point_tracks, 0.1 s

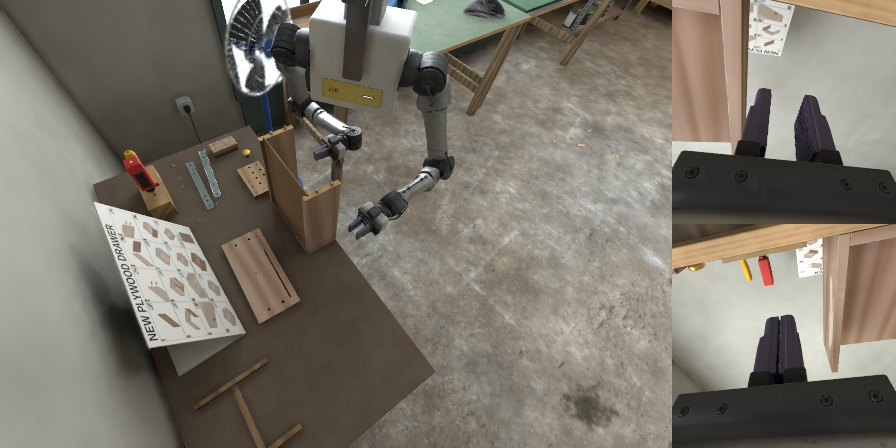R -73 -269 1206, -83 46 -32, 56 72 -41, 0. L 63 22 996, -76 53 -37, 64 67 -38, 25. Base. Camera 1700, 5 -53 -85
0: (341.6, 142.5, 1.245)
1: (315.0, 152.4, 1.210)
2: (317.7, 155.6, 1.202)
10: (381.0, 210.7, 1.040)
11: (359.2, 234.5, 0.987)
12: (349.9, 225.1, 1.004)
base: (0.000, 0.000, 0.000)

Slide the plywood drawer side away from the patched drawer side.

0: (341.6, 143.0, 1.244)
1: (314.6, 152.4, 1.210)
2: (318.0, 156.4, 1.200)
10: (375.2, 204.3, 1.032)
11: (352.7, 228.9, 0.977)
12: (339.9, 213.5, 1.006)
